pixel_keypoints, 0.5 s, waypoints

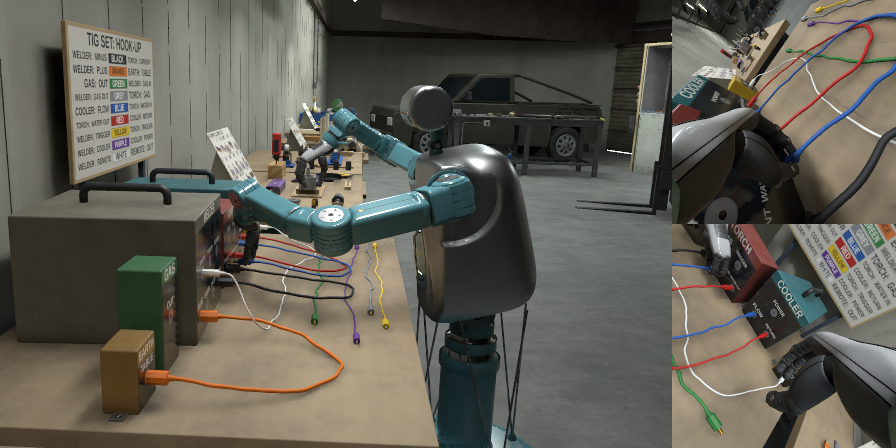R -78 -132 2101, -6 94 34, -97 2 -23, 30, tips 15 24 124, 23 69 125, 6 69 126. L -241 95 1778, -18 96 21, -4 21 -98, 10, tips 14 -31 124, 24 -57 125, 6 -57 125. Base. Camera 1324, 3 -98 -21

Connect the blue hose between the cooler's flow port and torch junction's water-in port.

R477383500482437499469437500t500499500i500500500m500500500 L416487500408552503409550497t501480493i498509497m499510495
